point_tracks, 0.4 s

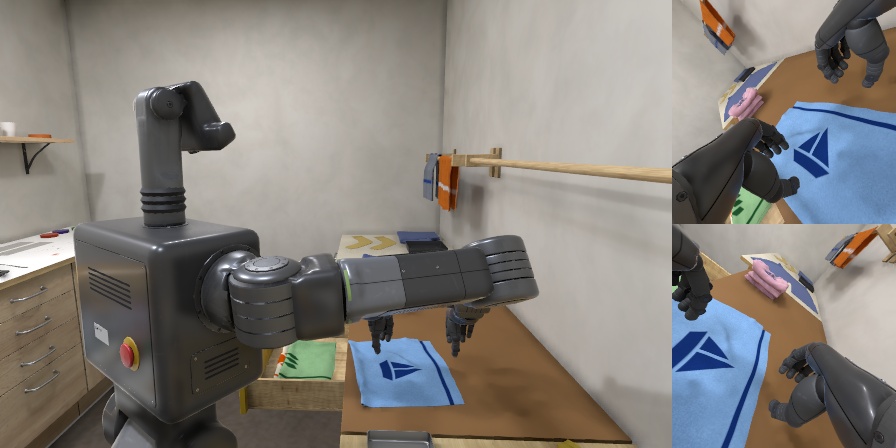R 302 311 1035, 3 95 31, 15 -31 94, 42, tips 15 19 124, 21 75 125, 4 76 125, -13 76 121, -28 78 110. L 121 310 1053, 8 95 30, -47 30 -83, 43, tips 15 -18 124, 21 -76 126, 4 -76 125, -12 -76 122, -28 -78 109. Base. Camera 1390, -1 -98 -18
0: (455.2, 302.6, 0.998)
1: (453.9, 351.3, 1.006)
2: (450.9, 337.1, 1.064)
3: (0.015, 0.019, 0.124)
4: (0.021, 0.075, 0.125)
5: (0.004, 0.076, 0.125)
6: (-0.013, 0.076, 0.121)
7: (-0.028, 0.078, 0.110)
10: (379.1, 300.6, 1.017)
11: (376.5, 348.3, 1.027)
12: (385.5, 335.2, 1.079)
13: (0.015, -0.018, 0.124)
14: (0.021, -0.076, 0.126)
15: (0.004, -0.076, 0.125)
16: (-0.012, -0.076, 0.122)
17: (-0.028, -0.078, 0.109)
base: (0.000, 0.000, 0.000)

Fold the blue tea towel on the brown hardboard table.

0: (455.4, 302.7, 0.998)
1: (454.1, 351.4, 1.006)
2: (451.1, 337.2, 1.064)
5: (0.004, 0.075, 0.125)
10: (379.2, 300.6, 1.017)
11: (376.5, 348.3, 1.027)
12: (385.6, 335.2, 1.079)
14: (0.021, -0.075, 0.126)
base: (-0.011, -0.027, 0.137)
